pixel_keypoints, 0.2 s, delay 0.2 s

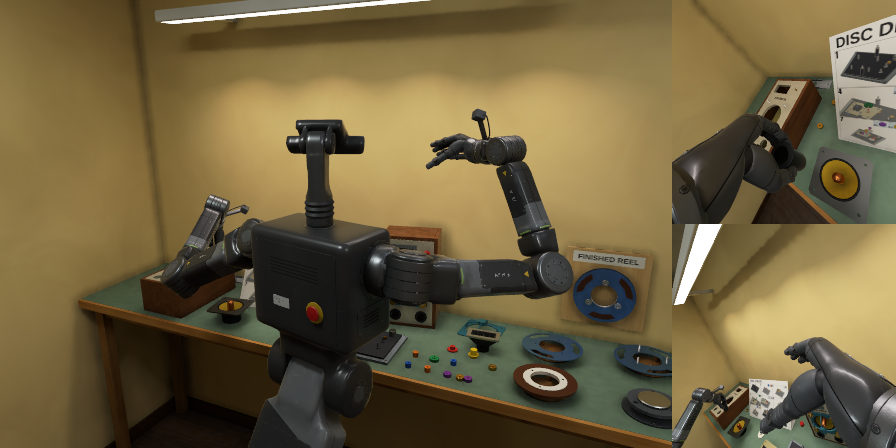R 261 -185 1395, -82 30 48, 26 -55 79, 96, tips 15 -12 123, 21 106 124, 4 106 125, -13 107 122, -28 104 102. L -426 107 1865, 3 97 26, 49 21 -85, 26, tips 15 -25 124, 24 -66 125, 6 -66 125, -10 -43 56, -22 -42 51. Base. Camera 836, -2 -96 -26

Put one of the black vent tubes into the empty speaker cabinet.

R637371500 L354494519359542523356539515t501487497i499506499m500504499r500500500l500500500
